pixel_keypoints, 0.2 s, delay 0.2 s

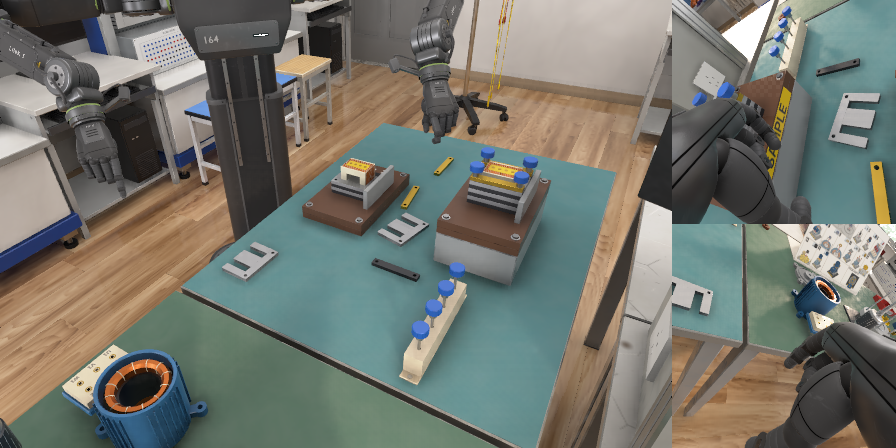R -410 -78 915, 9 80 60, 45 50 -74, 47, tips 12 -1 104, 13 79 105, 5 36 62, -9 33 56, -18 33 49. L 201 -181 1022, 2 80 60, -15 -59 79, 30, tips 13 -8 94, 14 -65 92, 5 -37 62, -8 -34 55, -18 -32 50. Base. Camera 617, -3 -81 -58

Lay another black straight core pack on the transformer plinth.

R250327506267406502276427507t500500500m500500500r500500500l500500500 L663315518645388510658398530t500488495i501514497m500500498r500500499l500499499 B500500500
